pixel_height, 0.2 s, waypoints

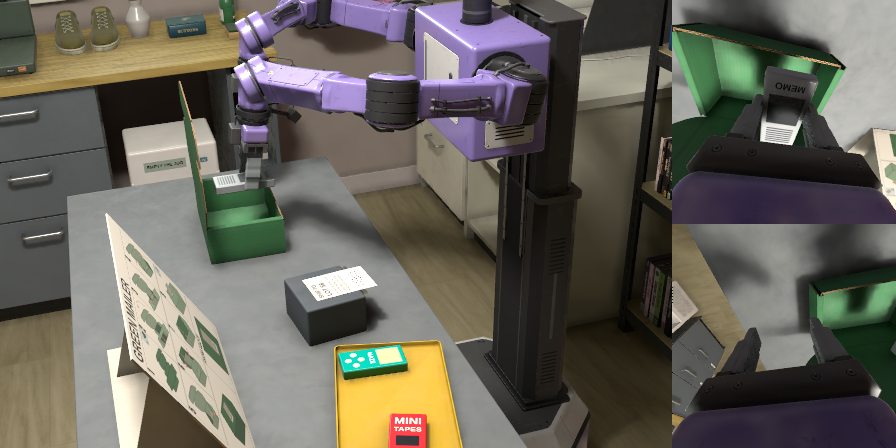R -229 755 1917, -13 99 -4, 25 -1 -97, 70. L -215 780 1685, -15 99 -4, 26 0 -97, 55. Base. Camera 923, -2 47 88, 100 5 0

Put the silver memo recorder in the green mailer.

R250123169 L244200093500502500497 B500500500
